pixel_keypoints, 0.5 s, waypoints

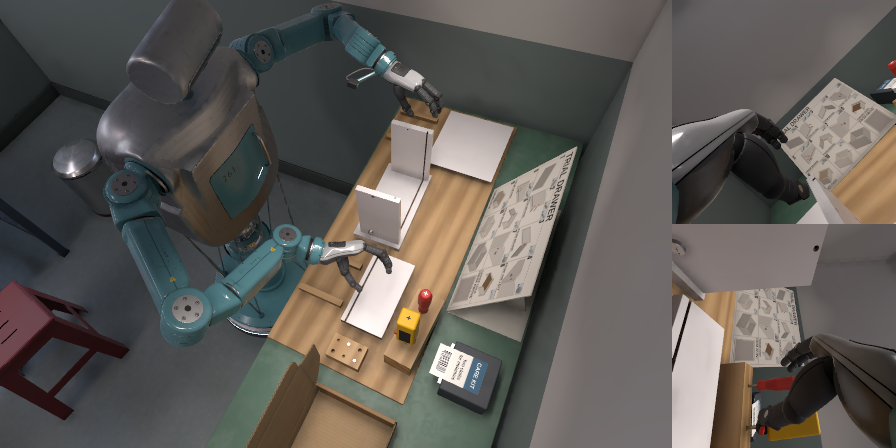R 87 127 1094, 62 76 22, 79 -58 -20, 70, tips 15 5 124, 21 90 125, 4 89 125. L 219 -284 1163, 49 68 55, -64 -15 76, 66, tips 15 -6 125, 21 -87 125, 4 -87 125. Base. Camera 1172, -11 -51 -85

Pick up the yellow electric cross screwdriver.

R506551513529625450554587477t500500500i500500500m500500500 L566271500571333503599331498t500500499i500500500m500500499 B500500500
